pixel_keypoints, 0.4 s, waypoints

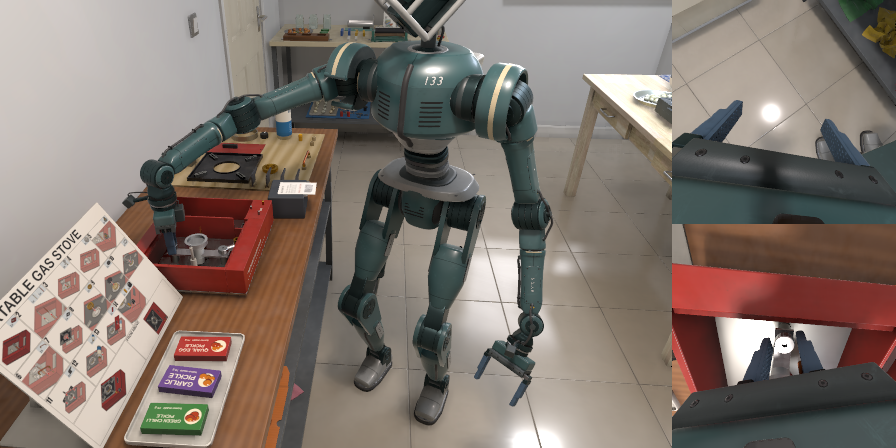R -429 56 1337, 0 85 53, -22 -52 82, 34. L 446 458 1425, -41 90 16, -60 -40 69, 110. Base. Camera 1618, -1 -85 -53

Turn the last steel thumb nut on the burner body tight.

R328472500336534510337527490 L677688500 B500500500
